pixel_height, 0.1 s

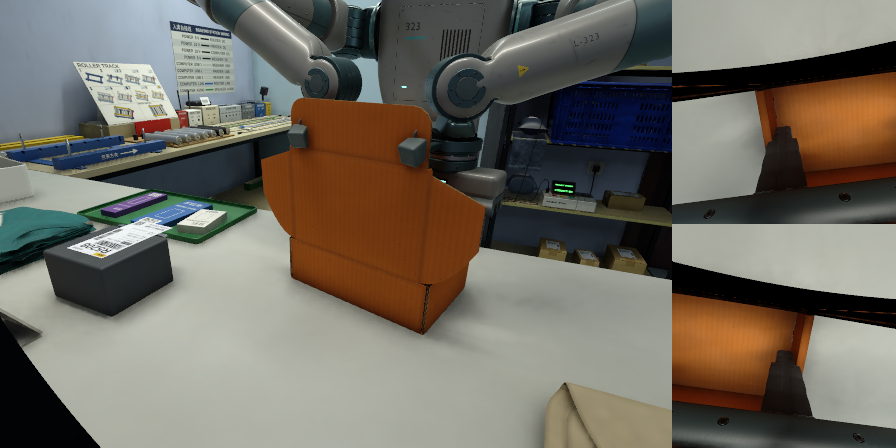R -10 271 583, -1 100 1, -80 -1 60, 0. L 146 270 464, 1 100 -1, -80 2 60, 0. Base. Camera 311, 1 37 93, 100 -2 0

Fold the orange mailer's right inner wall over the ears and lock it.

R328236058499500499500 L430268060502499501500 B500500500
